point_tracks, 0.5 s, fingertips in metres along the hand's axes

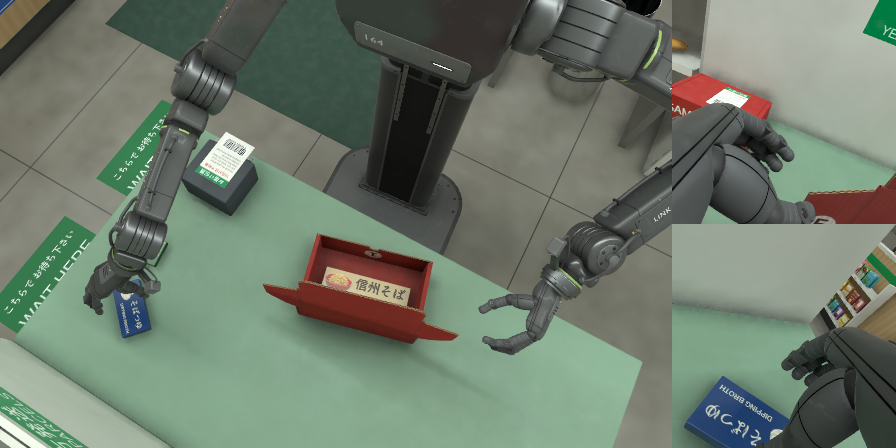R -413 150 1020, 1 52 85, -94 29 -16, 75, tips 12 -4 105, 17 83 106, 3 83 106, -10 83 102, -23 83 88. L 245 162 851, -87 21 45, -5 -93 36, 36, tips 13 -15 105, 18 -64 106, 4 -64 105, -10 -64 102, -23 -66 92. Base. Camera 1080, 1 -37 -93
0: (96.0, 273.1, 0.918)
1: (145.4, 292.9, 1.028)
2: (95.8, 308.4, 1.012)
3 thumb: (0.012, -0.004, 0.105)
4 index: (0.017, 0.083, 0.106)
5 middle: (0.003, 0.083, 0.106)
6 ring: (-0.010, 0.083, 0.102)
7 little: (-0.023, 0.083, 0.088)
10: (566.5, 313.1, 0.797)
11: (484.7, 306.3, 0.861)
12: (489.8, 340.9, 0.841)
13 thumb: (0.013, -0.015, 0.105)
14 index: (0.018, -0.064, 0.106)
15 middle: (0.004, -0.064, 0.105)
16 ring: (-0.010, -0.064, 0.102)
17 little: (-0.023, -0.066, 0.092)
base: (0.000, 0.000, 0.000)

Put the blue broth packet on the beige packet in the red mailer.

0: (106.9, 280.8, 0.963)
1: (152.4, 299.8, 1.072)
2: (106.0, 314.0, 1.057)
3 thumb: (0.012, -0.002, 0.105)
4 index: (0.017, 0.081, 0.106)
5 middle: (0.003, 0.081, 0.106)
6 ring: (-0.010, 0.080, 0.102)
7 little: (-0.023, 0.081, 0.089)
10: (566.6, 313.0, 0.797)
11: (484.8, 306.2, 0.861)
12: (489.9, 340.9, 0.841)
15 middle: (0.004, -0.063, 0.105)
16 ring: (-0.010, -0.065, 0.102)
